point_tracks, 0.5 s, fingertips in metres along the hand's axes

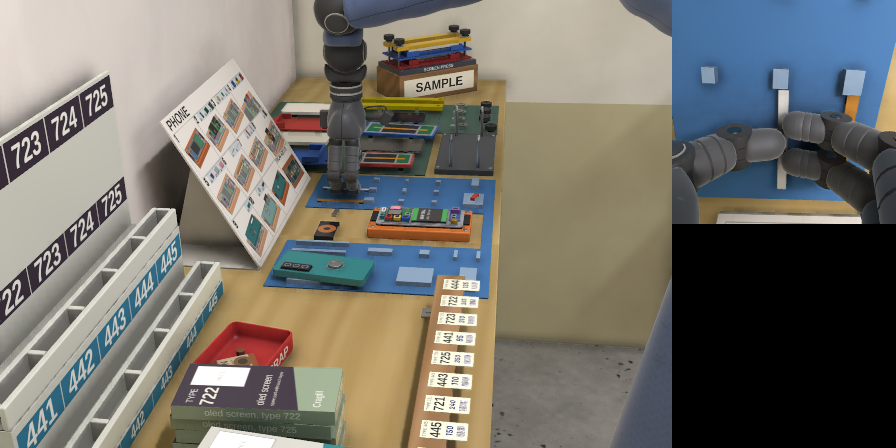R 24 -67 1720, 3 92 40, -19 39 -90, 0, tips 0 -11 159, 15 8 160, -15 9 160. Camera 657, -4 -91 -41
0: (346.1, 127.2, 1.673)
1: (348.5, 185.9, 1.729)
2: (346.7, 189.7, 1.711)
3 thumb: (0.000, -0.011, 0.159)
4 index: (0.015, 0.008, 0.160)
5 middle: (-0.015, 0.009, 0.160)

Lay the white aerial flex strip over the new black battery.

0: (345.6, 122.6, 1.670)
1: (348.1, 181.5, 1.726)
2: (346.2, 185.3, 1.708)
3 thumb: (0.000, -0.008, 0.157)
4 index: (0.015, 0.006, 0.159)
5 middle: (-0.015, 0.008, 0.158)
